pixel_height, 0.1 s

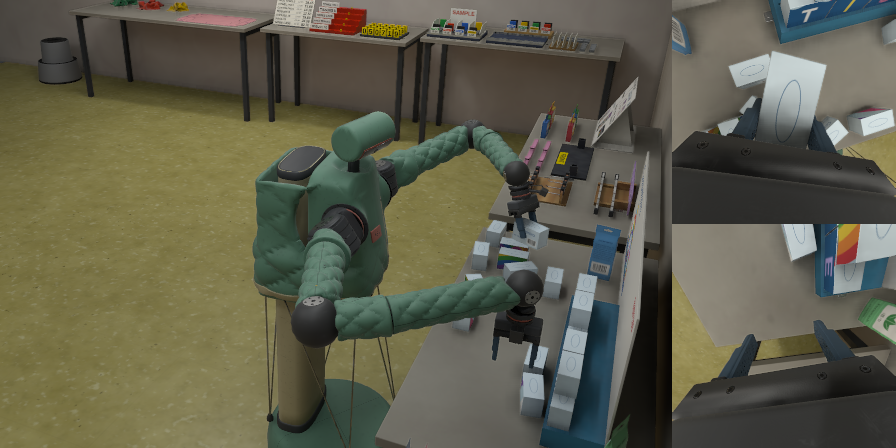R 457 1085 1391, 0 100 0, 94 0 -33, 80. L 677 1101 2107, 25 91 -32, -78 0 -63, 55. Base. Camera 1334, 0 46 89, 100 -1 0

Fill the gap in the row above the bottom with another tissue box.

R512358248500500500500 L535238239500469499499 B500500500
